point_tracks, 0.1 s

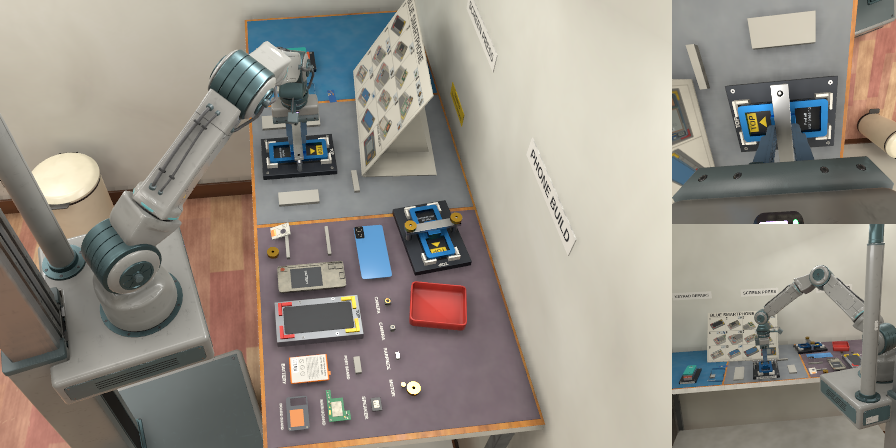R -99 -218 1656, 1 62 78, -99 9 -6, 22. Base. Camera 1238, 0 -62 -78
0: (293.4, 100.4, 1.563)
1: (304.2, 136.3, 1.658)
2: (287.9, 137.7, 1.655)
base: (0.000, 0.000, 0.000)

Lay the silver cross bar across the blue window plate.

0: (293.4, 101.1, 1.563)
1: (302.7, 137.0, 1.658)
2: (289.5, 138.1, 1.656)
